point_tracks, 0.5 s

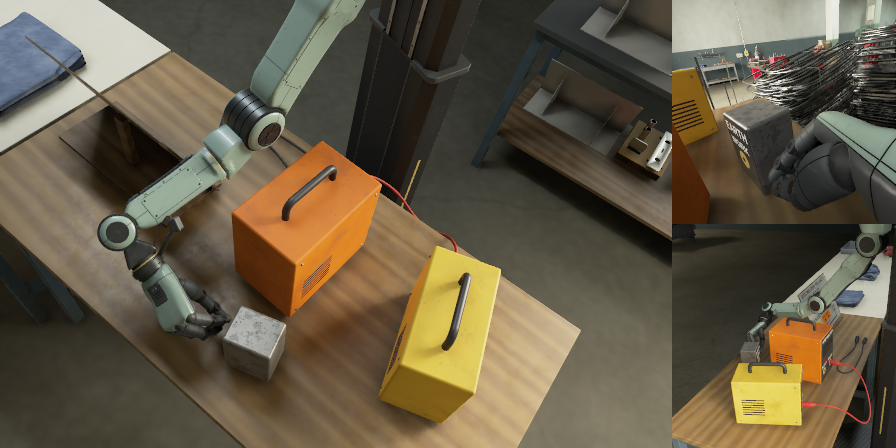R -237 192 1117, 61 39 69, 18 77 -60, 0, tips 19 51 148, 31 61 149, 8 61 149, -14 49 77. Base. Camera 1118, 12 -55 -83
0: (171.3, 299.5, 1.034)
1: (219.0, 312.5, 1.123)
2: (219.5, 321.1, 1.110)
3: (0.019, 0.051, 0.148)
4: (0.031, 0.061, 0.149)
5: (0.008, 0.061, 0.149)
6: (-0.014, 0.049, 0.077)
base: (0.000, 0.000, 0.000)

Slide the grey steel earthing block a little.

0: (172.0, 298.9, 1.039)
1: (219.8, 312.3, 1.126)
2: (220.2, 320.9, 1.114)
3: (0.020, 0.052, 0.147)
4: (0.031, 0.061, 0.150)
5: (0.007, 0.061, 0.149)
6: (-0.014, 0.050, 0.072)
